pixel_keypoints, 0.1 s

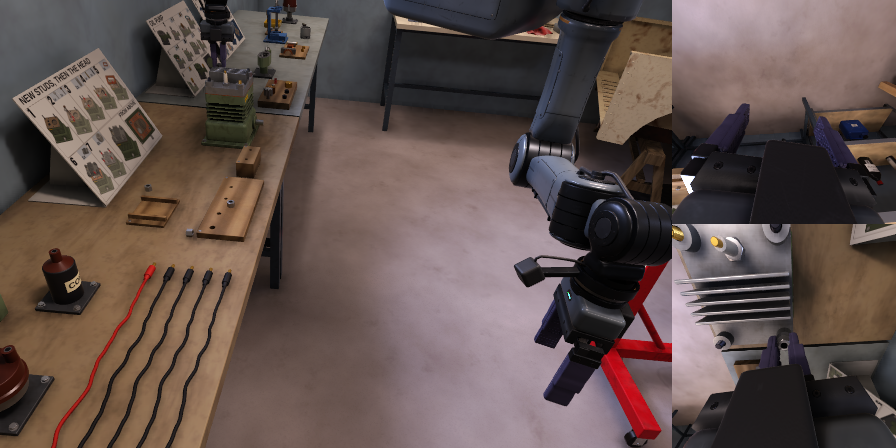R -371 -511 1502, -8 82 57, -99 -2 -10, 16. L 285 184 623, -19 84 50, -25 45 -86, 94. Base. Camera 673, 8 -82 -57

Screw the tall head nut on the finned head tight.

R381199499386261496380259502 L756602500 B500500500
